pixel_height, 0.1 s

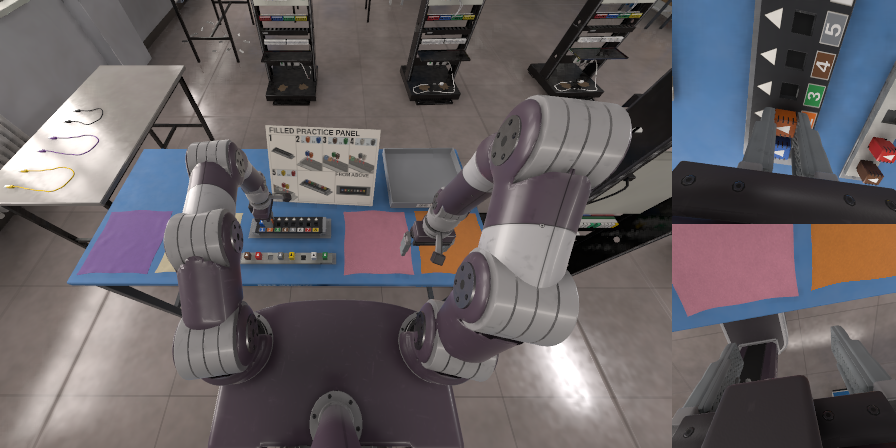R 245 651 309, 0 100 -1, 100 0 0, 94. L -252 800 499, -1 100 1, -1 1 -100, 21. Base. Camera 852, 0 85 52, 100 0 0

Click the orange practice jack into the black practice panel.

R420249201500500500500 L269222044500500500479 B500500500
